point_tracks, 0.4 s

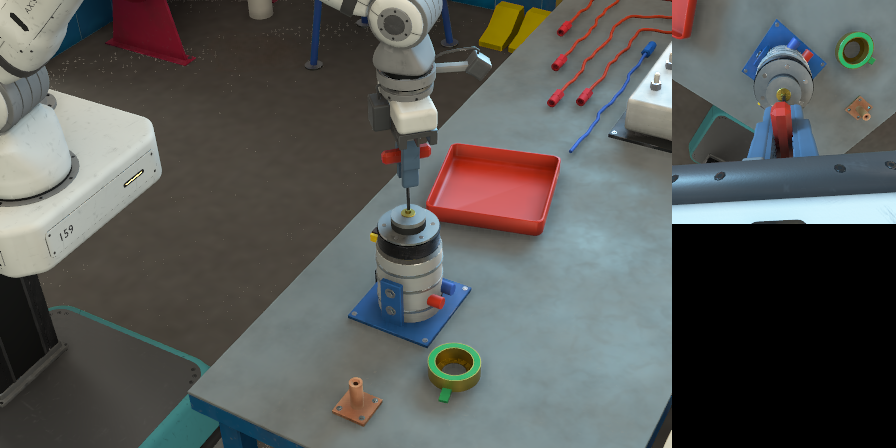R 90 -65 1293, 6 79 61, 19 59 -78, 13. Camera 971, -6 -79 -61
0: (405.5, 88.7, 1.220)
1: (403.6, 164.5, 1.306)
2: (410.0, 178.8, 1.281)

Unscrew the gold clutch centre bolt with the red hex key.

0: (405.1, 91.0, 1.222)
1: (403.1, 169.6, 1.303)
2: (409.7, 177.8, 1.288)
